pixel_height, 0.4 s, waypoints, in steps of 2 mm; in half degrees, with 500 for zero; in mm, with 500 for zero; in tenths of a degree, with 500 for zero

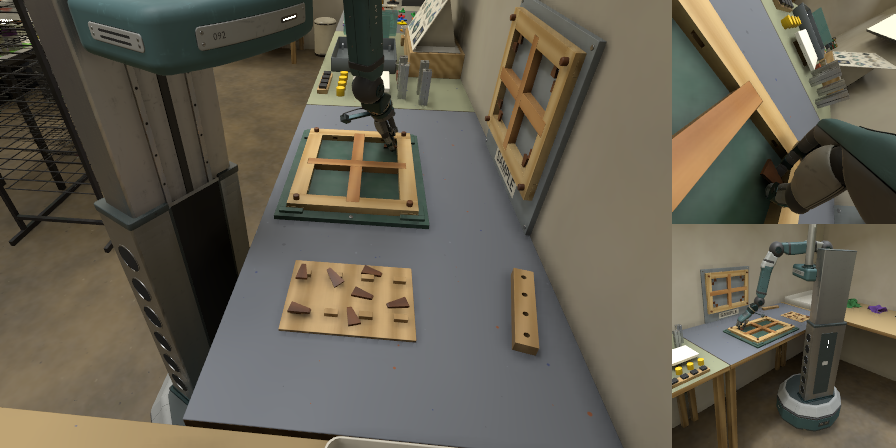R 167 538 1062, 36 93 -9, 23 0 97, 4, tips 15 33 124, 16 59 126, 6 44 72. Base. Camera 1366, 1 62 79, 100 -1 0

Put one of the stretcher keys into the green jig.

R391144414500500500508t500494500i500507500m500500500 B500500500
